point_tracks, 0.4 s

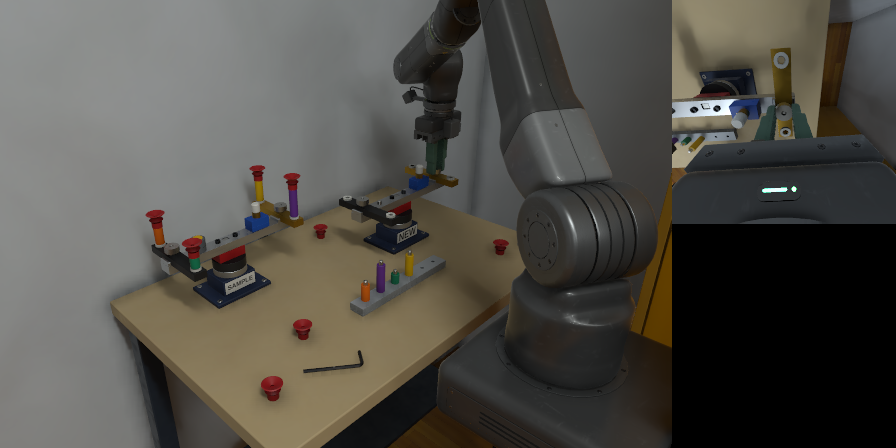R 224 -129 1258, 2 90 44, 70 -33 63, 22. Base. Camera 1380, -2 -90 -44
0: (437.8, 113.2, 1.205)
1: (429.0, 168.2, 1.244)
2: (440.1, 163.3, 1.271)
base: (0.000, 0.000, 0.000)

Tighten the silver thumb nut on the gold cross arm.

0: (437.5, 113.4, 1.204)
1: (424.7, 168.2, 1.246)
2: (444.1, 163.6, 1.268)
